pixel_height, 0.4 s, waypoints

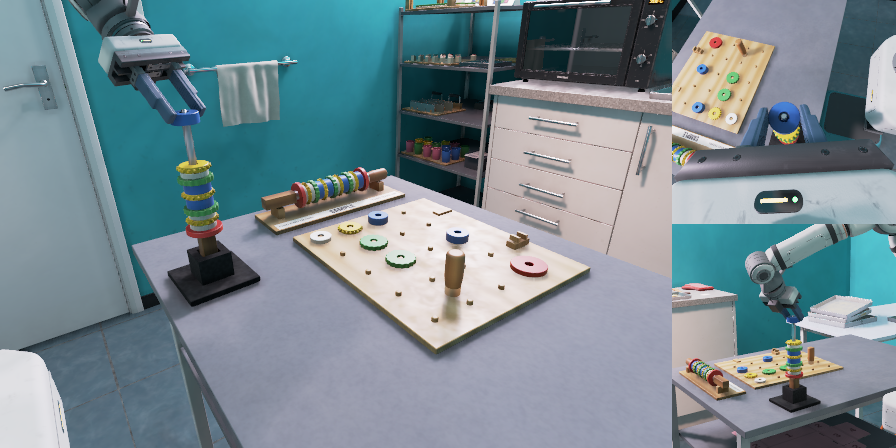R -225 103 637, 57 71 -41, -58 0 -81, 40. Base. Camera 389, -2 42 91, 100 4 0

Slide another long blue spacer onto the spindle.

R189147230500500500490 B500500500
